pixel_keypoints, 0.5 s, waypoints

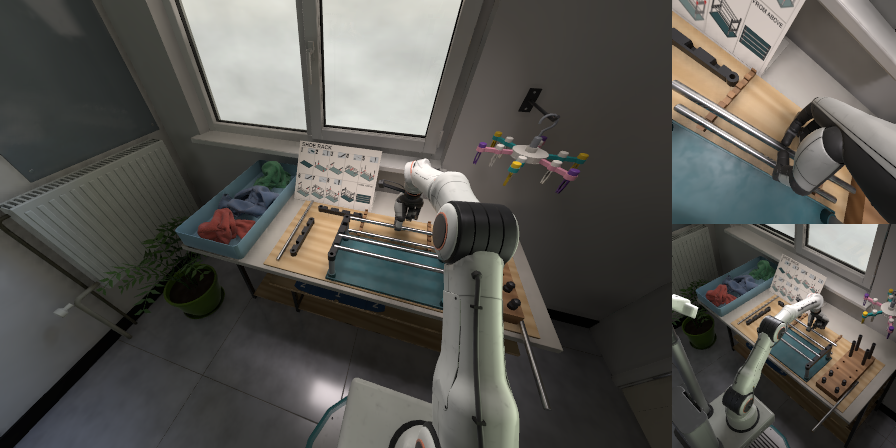R 258 22 954, -10 92 38, 28 -34 90, 0, tips 25 52 154, 27 82 156, 9 64 89, -14 61 80, -31 59 72. Base. Camera 731, 0 -73 -68

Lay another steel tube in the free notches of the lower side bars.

R569448395562493407562491408t502512495i502487493m500500500r500500500l501500501 B500500500
